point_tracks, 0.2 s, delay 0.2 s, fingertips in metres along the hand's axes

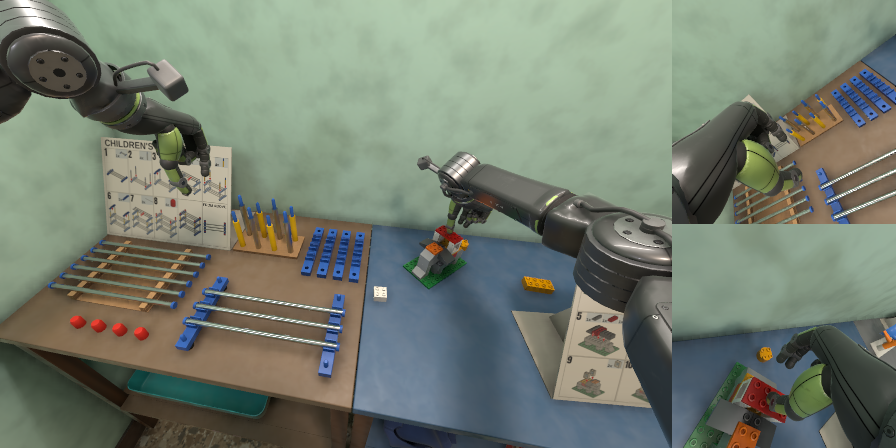R 320 4 720, -1 77 64, 83 -35 44, 40, tips 15 20 124, 23 74 125, 6 75 125, -10 40 66, -21 40 59. L -233 -76 451, 0 76 65, -17 64 -75, 25, tips 15 -19 125, 15 -75 125, 6 -44 74, -10 -40 67, -21 -39 59. Base. Camera 597, 0 -76 -65
0: (471.6, 185.5, 0.643)
1: (449.1, 228.6, 0.706)
2: (463.5, 220.6, 0.733)
3 thumb: (0.015, 0.020, 0.124)
4 index: (0.023, 0.074, 0.125)
5 middle: (0.006, 0.075, 0.125)
6 ring: (-0.010, 0.040, 0.066)
7 little: (-0.021, 0.040, 0.059)
10: (164.8, 100.5, 0.373)
11: (186.0, 184.2, 0.434)
12: (201.3, 170.2, 0.468)
13 thumb: (0.015, -0.019, 0.125)
14 index: (0.015, -0.075, 0.125)
15 middle: (0.006, -0.044, 0.074)
16 ring: (-0.010, -0.040, 0.067)
17 little: (-0.021, -0.039, 0.059)
base: (0.000, 0.000, 0.000)

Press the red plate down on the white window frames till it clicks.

0: (472.5, 180.8, 0.634)
1: (450.1, 225.0, 0.698)
2: (465.1, 216.5, 0.724)
3 thumb: (0.016, 0.018, 0.125)
5 middle: (0.006, 0.076, 0.125)
7 little: (-0.021, 0.040, 0.058)
10: (164.4, 100.3, 0.373)
11: (185.7, 184.1, 0.434)
12: (201.1, 170.0, 0.468)
14 index: (0.016, -0.075, 0.125)
